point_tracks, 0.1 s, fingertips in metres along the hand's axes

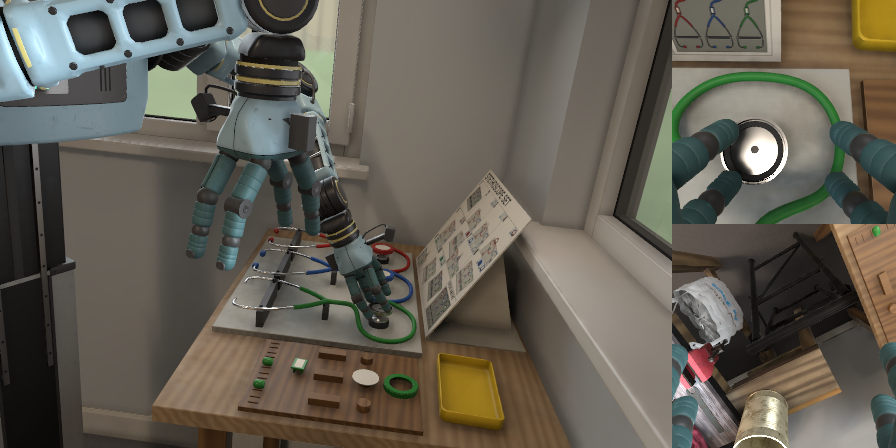R -76 9 552, -10 95 31, 54 -21 81, 112, tips 19 -66 131, 19 66 131, -19 66 131, -19 -66 131. L 78 146 1060, 45 87 23, -9 30 -95, 54, tips 18 35 131, 19 -35 131, -19 -36 131, -19 35 131. Base. Camera 522, 9 -95 -31
0: (265.3, 109.6, 0.515)
1: (210.2, 248.7, 0.499)
2: (298.2, 218.4, 0.606)
3 thumb: (0.019, -0.066, 0.131)
4 index: (0.019, 0.066, 0.131)
5 middle: (-0.019, 0.066, 0.131)
6 ring: (-0.019, -0.066, 0.131)
10: (348.2, 245.7, 1.033)
11: (375.6, 308.5, 1.025)
12: (376.5, 291.7, 1.095)
13 thumb: (0.018, 0.035, 0.131)
14 index: (0.019, -0.035, 0.131)
15 middle: (-0.019, -0.036, 0.131)
16 ring: (-0.019, 0.035, 0.131)
base: (0.000, 0.000, 0.000)

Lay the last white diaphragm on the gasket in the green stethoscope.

0: (265.2, 109.6, 0.515)
1: (210.2, 248.7, 0.499)
2: (298.2, 218.2, 0.606)
10: (348.8, 245.9, 1.032)
11: (376.2, 308.7, 1.024)
12: (377.0, 291.8, 1.095)
15 middle: (-0.019, -0.035, 0.131)
16 ring: (-0.019, 0.035, 0.130)
